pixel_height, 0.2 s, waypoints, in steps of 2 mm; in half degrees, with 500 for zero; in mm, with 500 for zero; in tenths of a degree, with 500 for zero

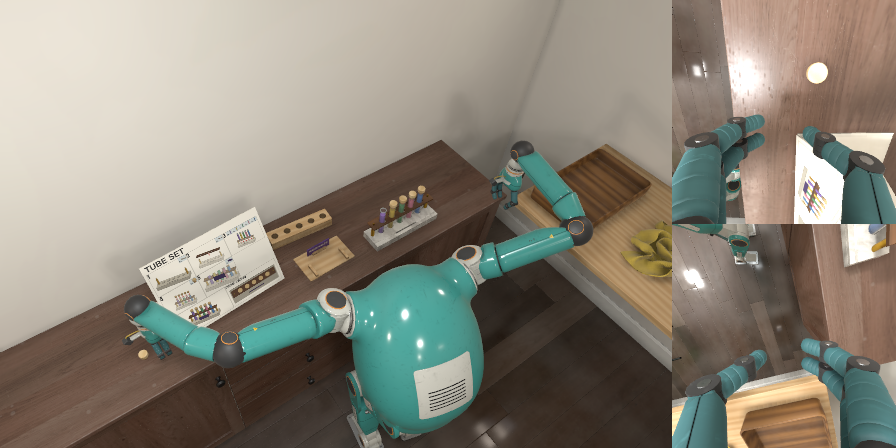R 611 1344 1215, -1 100 1, -37 -1 93, 38, tips 0 -28 145, 12 27 146, -12 27 147. L -525 1486 720, 2 100 1, -56 0 83, 41, tips 0 29 145, 12 -29 146, -12 -29 147. Base. Camera 2382, 1 77 63, 100 -2 0

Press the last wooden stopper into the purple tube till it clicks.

R501199519500500500501t500500500i500501500m500500500 L146347444499500502499t500500500i500500500m500500500
